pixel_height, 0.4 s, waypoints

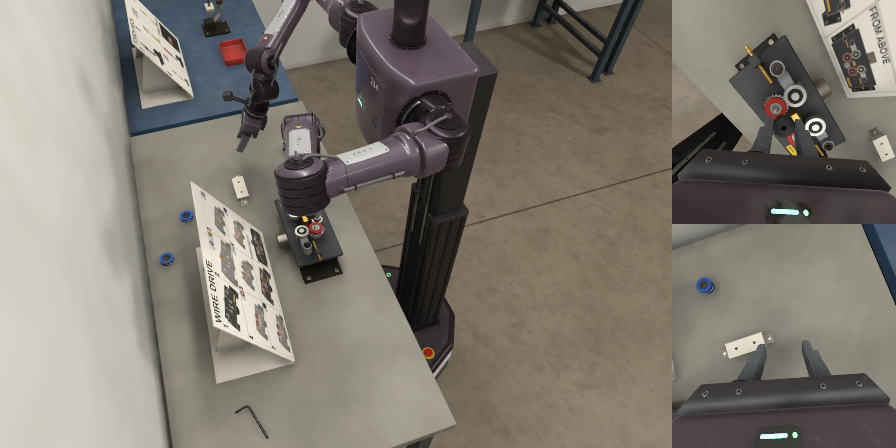R -296 1105 1231, -44 90 -4, -9 0 100, 51. L -71 1084 931, 1 100 -1, -93 1 36, 28. Base. Camera 1224, 0 77 63, 100 0 0

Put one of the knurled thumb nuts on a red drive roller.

R240141120500500500500 L307198128500481501472 B500500500
